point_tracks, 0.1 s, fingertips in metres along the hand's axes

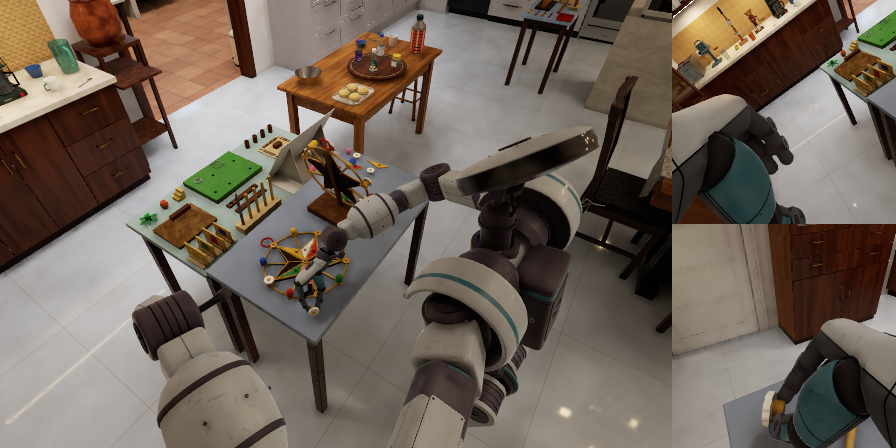R -84 292 1438, 14 97 18, -96 18 -20, 4, tips 21 41 153, 24 76 155, 9 56 79. L -333 239 828, -1 69 73, 79 46 -42, 50, tips 21 -23 153, 34 -93 155, 9 -93 155. Base. Camera 2085, -2 -70 -71
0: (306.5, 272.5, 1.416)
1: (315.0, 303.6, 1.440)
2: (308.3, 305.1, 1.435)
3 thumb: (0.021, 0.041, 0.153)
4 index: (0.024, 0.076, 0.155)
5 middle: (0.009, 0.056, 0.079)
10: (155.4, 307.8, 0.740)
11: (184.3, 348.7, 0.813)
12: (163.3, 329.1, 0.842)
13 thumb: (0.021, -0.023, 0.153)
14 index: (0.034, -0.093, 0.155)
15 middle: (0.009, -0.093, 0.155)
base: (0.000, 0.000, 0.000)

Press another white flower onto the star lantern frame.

0: (306.7, 272.4, 1.436)
1: (315.4, 304.8, 1.438)
2: (309.9, 306.0, 1.435)
3 thumb: (0.023, 0.051, 0.150)
4 index: (0.025, 0.067, 0.152)
5 middle: (0.009, 0.055, 0.080)
10: (155.6, 307.7, 0.740)
11: (184.5, 348.7, 0.813)
12: (163.3, 329.0, 0.842)
13 thumb: (0.021, -0.022, 0.153)
